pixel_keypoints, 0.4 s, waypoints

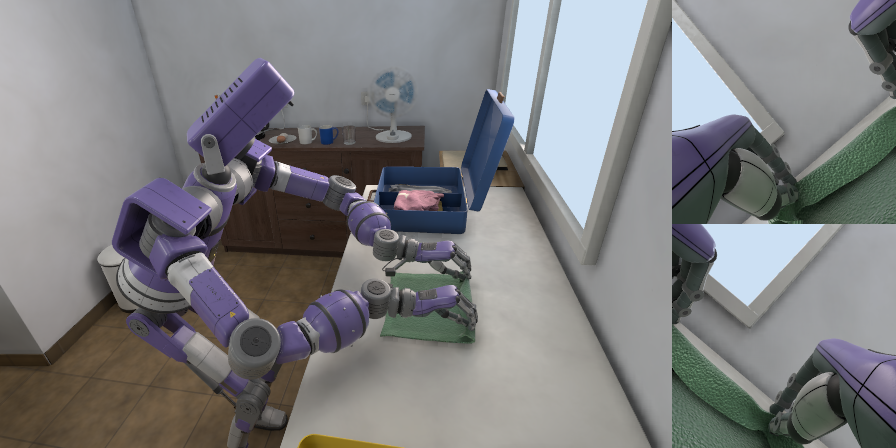R 304 219 889, 75 64 19, 65 -65 -39, 0, tips 15 38 125, 22 53 126, 2 50 125, -12 47 121. L 340 136 1032, 75 63 19, -59 52 62, 0, tips 19 -44 123, 21 -57 126, 4 -50 124, -12 -48 122. Base. Camera 690, -7 -87 -49

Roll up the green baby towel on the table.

R588600511628645499634637499t505540479i497474487m503490494r500500500 L589538509623577499628571499t501470483i498524489m501506496r500500500 B500500500
